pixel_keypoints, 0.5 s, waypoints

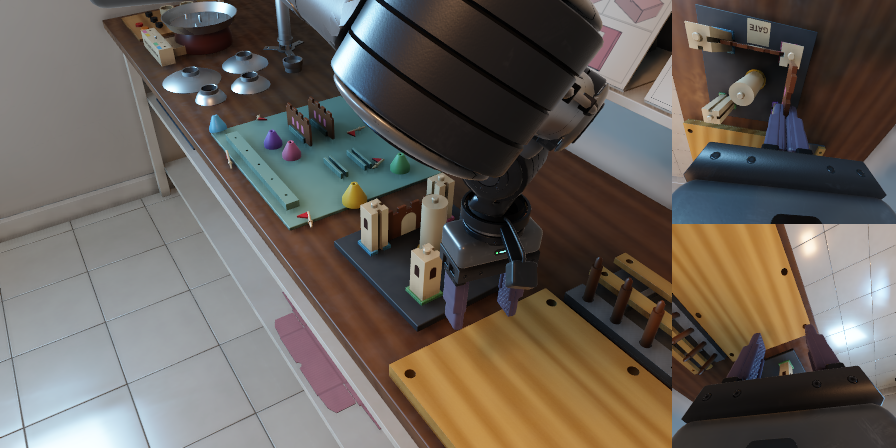R 171 99 721, 4 79 61, -96 20 -19, 57. L 227 -121 1037, 4 79 62, 86 -34 38, 5. Base. Camera 748, -4 -79 -61

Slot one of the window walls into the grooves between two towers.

R654504500672612500613634500 L641319510639411508629417510 B500500500
